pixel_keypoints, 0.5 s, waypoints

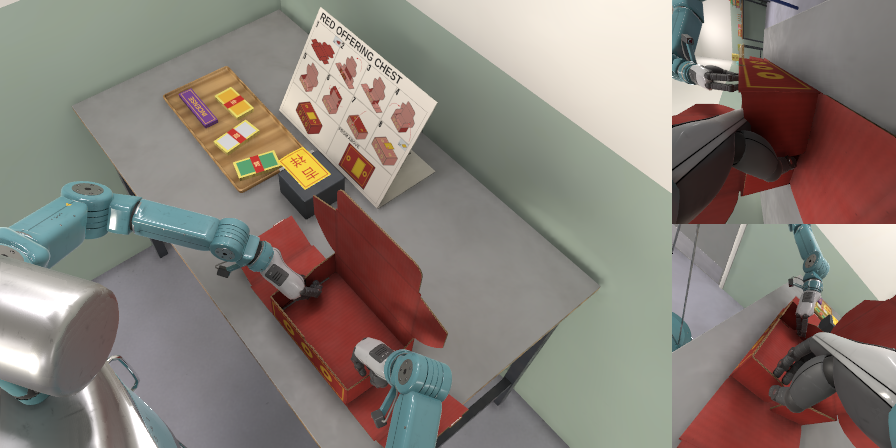R 66 286 1133, 0 56 83, -56 -68 47, 11, tips 16 34 123, 24 59 124, 5 61 124. L -57 133 1305, 51 11 85, -62 -65 45, 0, tips 16 -41 123, 18 -53 124, 5 -54 123. Base. Camera 1173, -1 -56 -83

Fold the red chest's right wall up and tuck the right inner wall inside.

R547676460547728463532691471t499489501i497512501m500510500 L441588506471585506476594506t506475488i501516493m500506498 B500500500
